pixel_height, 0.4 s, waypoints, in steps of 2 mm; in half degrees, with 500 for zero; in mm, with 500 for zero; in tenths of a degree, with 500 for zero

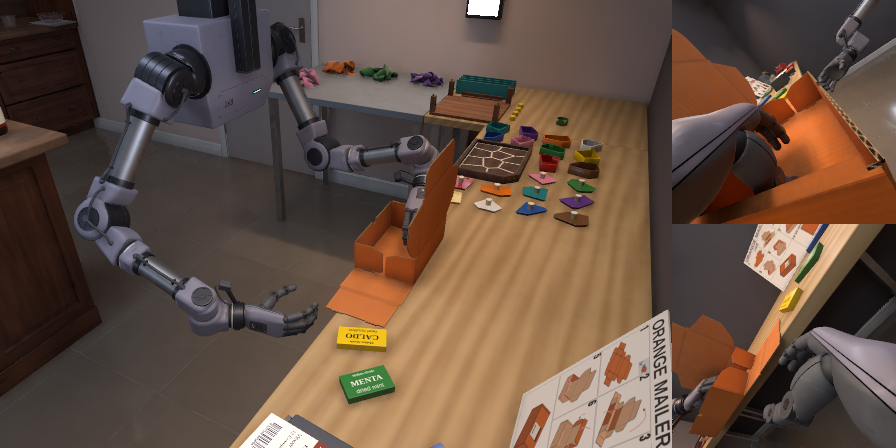R -82 741 901, 71 -4 70, 69 20 -69, 60, tips 15 9 124, 24 84 126, 5 85 125, -14 85 122, -36 84 109. L 195 703 1101, -9 94 -32, 26 34 90, 47, tips 14 -15 124, 23 -78 125, 5 -78 125, -14 -78 122, -35 -78 109. Base. Camera 1551, 0 51 86, 100 0 0

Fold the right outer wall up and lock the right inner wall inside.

R319297409500501501501t500500500i500500500m500501500r500500500l500500500 L408239421499500501508t501508500i500500500m500500500r500500500l500500500 B500500500
